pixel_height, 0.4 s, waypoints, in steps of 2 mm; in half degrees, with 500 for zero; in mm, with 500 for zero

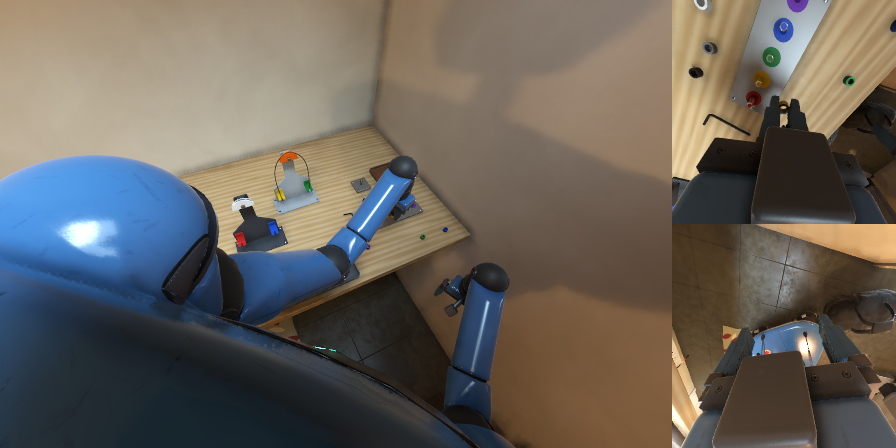R 370 773 238, 2 100 5, 74 2 -67, 94. L 203 673 513, 11 99 9, 67 -1 -75, 15. Camera 1545, 0 82 57, 100 0 0

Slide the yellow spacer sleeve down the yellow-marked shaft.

R452302386 L389204435501500500485
